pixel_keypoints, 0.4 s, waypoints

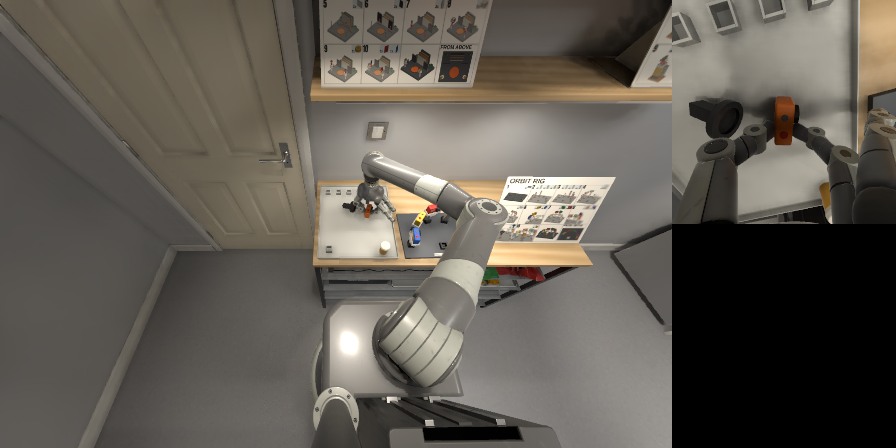R 152 -66 1061, 5 56 83, 96 21 -20, 18, tips 0 -22 175, 30 112 167, 0 19 177, -30 117 163. Base. Camera 900, 0 -55 -84

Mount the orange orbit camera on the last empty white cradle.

R534447481529473482534474485t500516493i500495504m500475489r500487509 B500500500
